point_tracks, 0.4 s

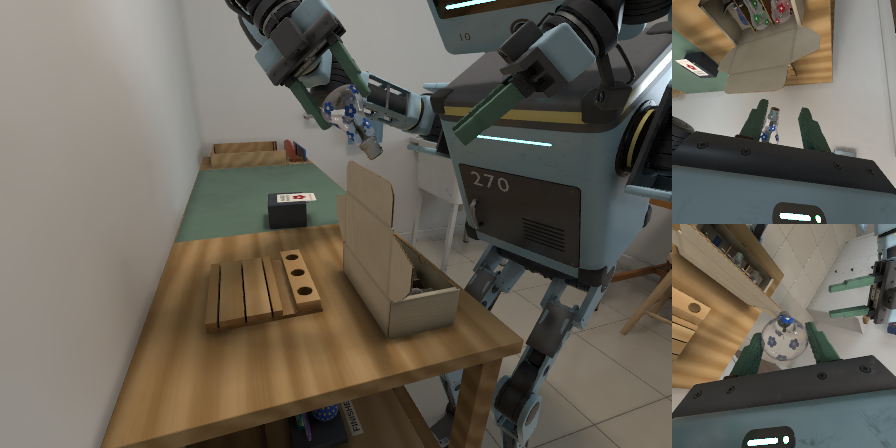R 8 -161 442, 58 81 10, 76 -49 -43, 59. L 159 -116 400, -67 60 45, -27 36 -89, 44. Base. Camera 375, 0 -93 -38
0: (288.3, 27.5, 0.431)
1: (319.6, 122.2, 0.459)
2: (364.0, 84.5, 0.425)
10: (560.3, 46.6, 0.346)
11: (467.2, 131.7, 0.371)
12: (462.8, 126.1, 0.428)
base: (0.000, 0.000, 0.000)

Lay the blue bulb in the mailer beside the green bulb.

0: (328.2, 31.5, 0.397)
1: (370.4, 128.3, 0.418)
2: (417.3, 83.7, 0.396)
10: (564.8, 38.4, 0.341)
11: (467.9, 123.3, 0.367)
12: (464.4, 119.0, 0.424)
